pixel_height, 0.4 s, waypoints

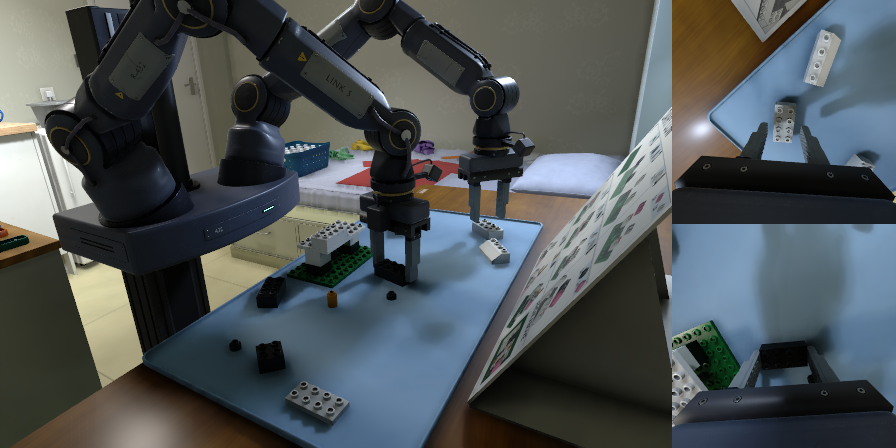R 77 321 651, 0 100 0, 65 0 -76, 63. L 283 295 815, 0 100 0, -98 0 -22, 46. Base. Camera 346, -2 34 94, 100 7 0

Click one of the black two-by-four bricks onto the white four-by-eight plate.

R383241068500518500490 B500500500
